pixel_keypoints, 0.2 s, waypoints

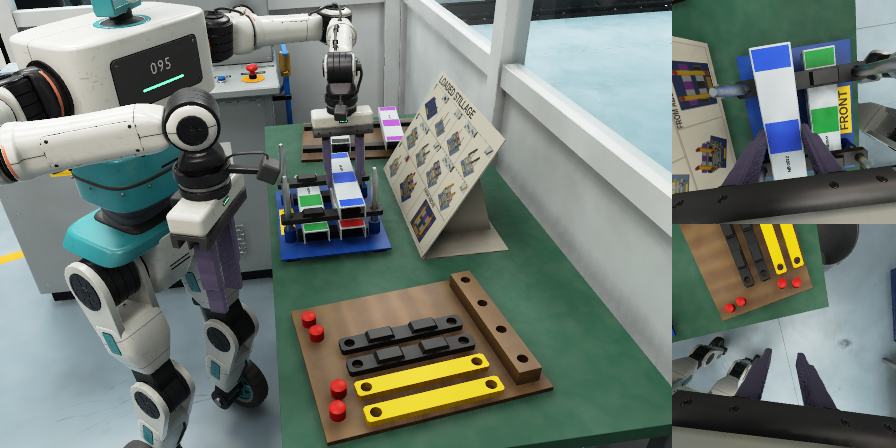R -155 96 784, 4 84 55, -24 54 -81, 41. L 18 -102 1271, 4 84 55, -99 10 -9, 56. Base. Camera 1539, -4 -84 -55

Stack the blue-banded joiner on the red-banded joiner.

R376493501398579500381621500 L505365503493439504521434502 B500500501
